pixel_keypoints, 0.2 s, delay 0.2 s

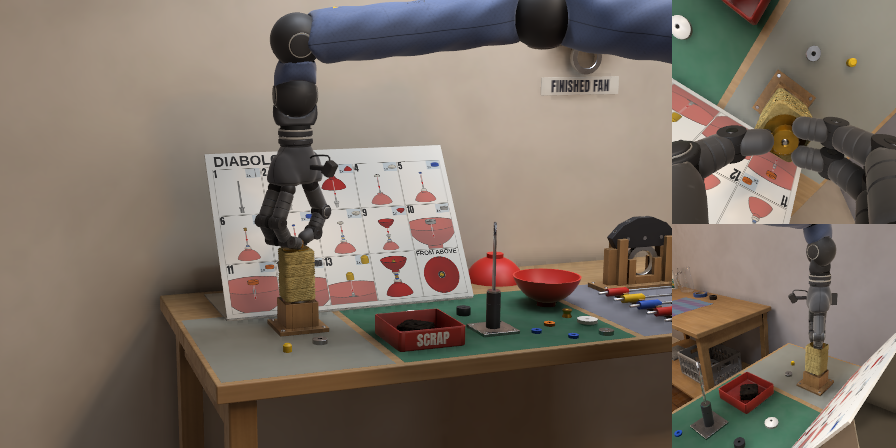R -69 37 1731, 0 98 18, -64 14 -76, 16, tips 0 -21 158, 15 17 160, -15 18 160. Camera 487, -1 -98 -17

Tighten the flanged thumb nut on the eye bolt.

R458431499466531492454531507t500506498i500495498m500492496
